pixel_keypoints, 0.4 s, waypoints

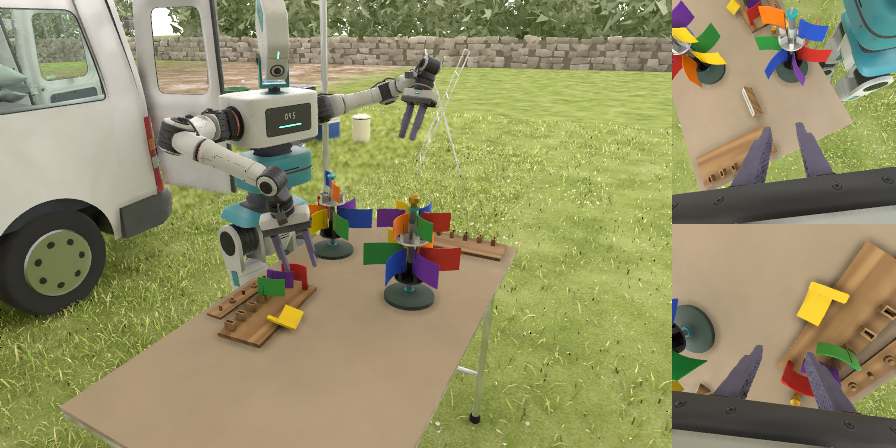R -98 110 1331, 23 84 49, -97 20 12, 66. L 260 -322 1755, -30 95 8, -68 -28 68, 38. Base. Camera 1527, -1 -93 -38

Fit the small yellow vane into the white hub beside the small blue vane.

R460524484475588473444581474 L580319500564365500576369500 B500500500
